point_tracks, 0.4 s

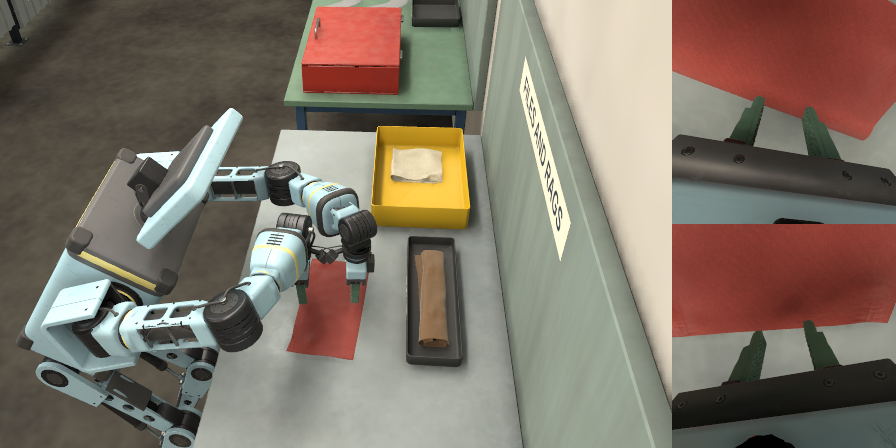R -83 171 1674, 7 77 63, -1 64 -77, 46. L 47 168 1676, -2 76 65, 0 -65 76, 46. Base. Camera 1276, -3 -76 -65
0: (297.3, 255.4, 1.598)
1: (302.8, 281.5, 1.699)
2: (301.6, 300.0, 1.649)
10: (355.2, 254.5, 1.599)
11: (353.3, 280.0, 1.701)
12: (353.8, 298.8, 1.651)
base: (0.000, 0.000, 0.000)

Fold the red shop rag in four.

0: (301.7, 256.4, 1.613)
1: (308.7, 281.8, 1.714)
2: (303.5, 300.3, 1.665)
10: (353.7, 261.6, 1.598)
11: (354.1, 286.3, 1.702)
12: (350.3, 305.2, 1.653)
